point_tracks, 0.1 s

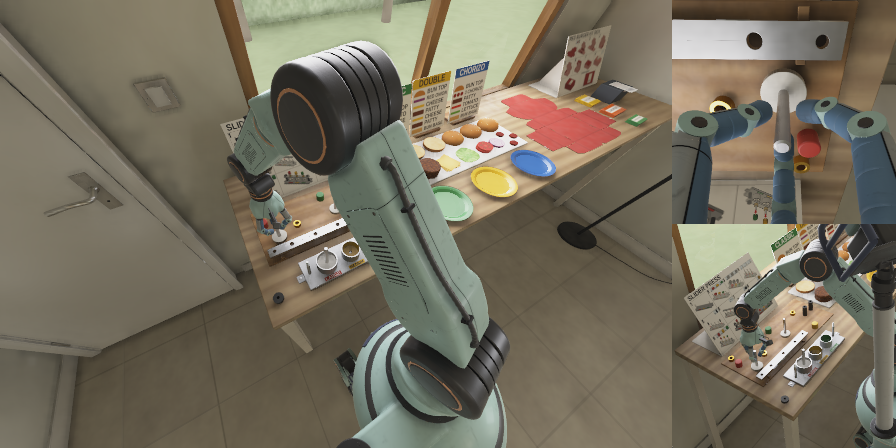R -195 7 720, 1 58 82, -100 -2 3, 23, tips 0 -19 146, 17 10 146, -17 10 146. Base. Head -30 55. Camera 670, 0 -58 -82
0: (264.5, 200.4, 0.622)
1: (281.1, 225.2, 0.719)
2: (267.7, 224.9, 0.720)
3: (0.000, -0.019, 0.146)
4: (0.017, 0.010, 0.146)
5: (-0.017, 0.010, 0.146)
base: (0.000, 0.000, 0.000)
head: (-0.524, 0.955)

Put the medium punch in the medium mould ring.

0: (266.1, 204.5, 0.636)
1: (282.1, 228.2, 0.734)
2: (268.9, 227.9, 0.735)
